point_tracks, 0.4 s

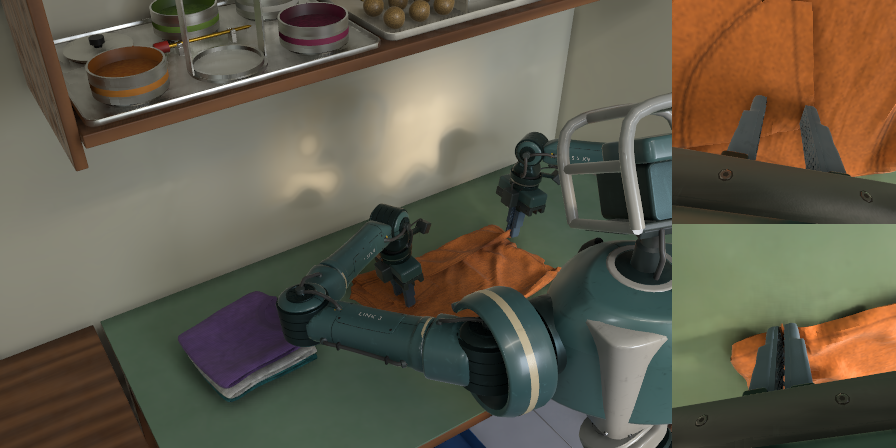R 406 14 1715, -8 84 53, 50 49 -71, 4. L 143 148 1559, 20 73 65, 49 50 -71, 32. Base. Camera 1075, -4 -80 -59
0: (522.7, 183.7, 1.651)
1: (508.3, 226.7, 1.723)
2: (515.2, 231.8, 1.707)
10: (395.0, 253.4, 1.481)
11: (410.3, 301.1, 1.540)
12: (396.3, 286.8, 1.578)
base: (0.000, 0.000, 0.000)

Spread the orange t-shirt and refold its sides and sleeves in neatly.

0: (522.8, 183.7, 1.651)
1: (508.0, 226.4, 1.724)
2: (515.6, 232.1, 1.706)
10: (396.1, 258.0, 1.489)
11: (411.3, 305.3, 1.548)
12: (397.3, 291.0, 1.586)
